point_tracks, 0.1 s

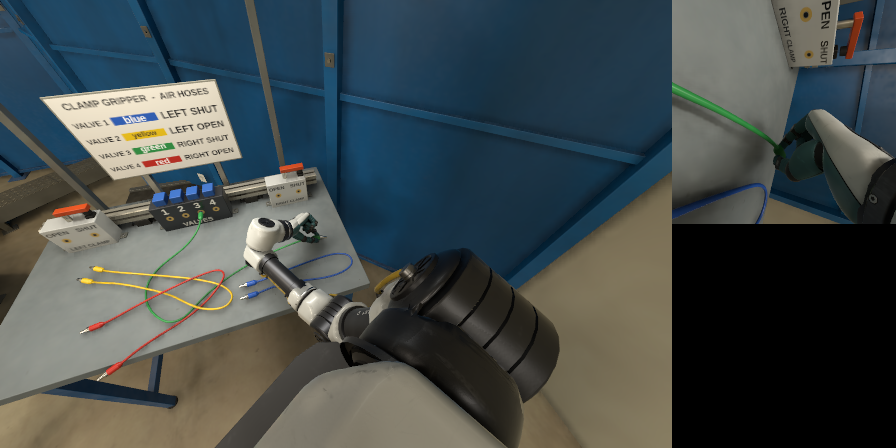R -70 44 809, 69 47 55, 0 -76 65, 3, tips 15 34 124, 16 59 125, 7 45 62, -10 42 56, -22 42 51. Base. Head -48 49. Camera 688, 0 -65 -76
0: (286.4, 219.1, 0.743)
1: (314.4, 238.4, 0.802)
2: (314.8, 233.1, 0.817)
3: (0.015, 0.034, 0.124)
4: (0.016, 0.059, 0.125)
5: (0.007, 0.045, 0.062)
6: (-0.010, 0.042, 0.056)
7: (-0.022, 0.042, 0.051)
base: (0.000, 0.000, 0.000)
head: (-0.839, 0.856)

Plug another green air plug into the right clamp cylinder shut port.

0: (287.4, 218.9, 0.744)
1: (315.5, 237.4, 0.804)
2: (315.6, 232.8, 0.818)
3: (0.017, 0.052, 0.117)
4: (0.019, 0.042, 0.118)
7: (-0.021, 0.042, 0.051)
